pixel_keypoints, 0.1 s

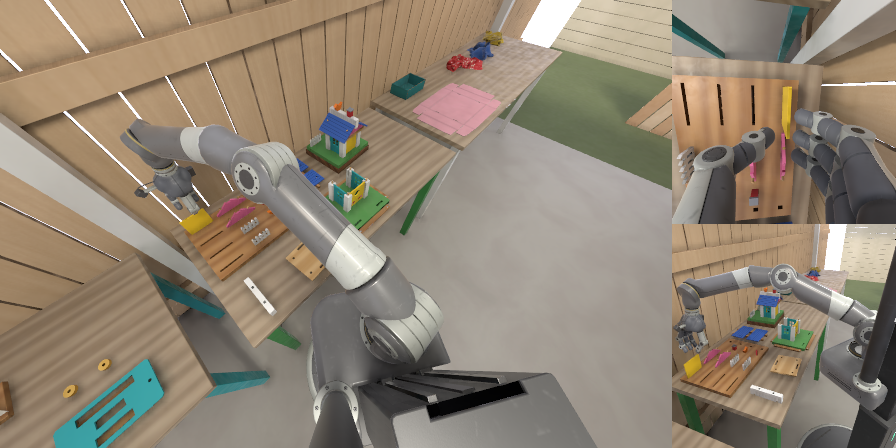R -528 -68 809, -16 53 83, -70 -66 29, 23, tips 0 -24 176, 30 22 178, 0 22 178, -30 22 178. Base. Camera 812, 0 -54 -84

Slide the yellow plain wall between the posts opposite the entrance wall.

R336445521354484517347470520t500500500i500500500m500500500r500501500 B500500500
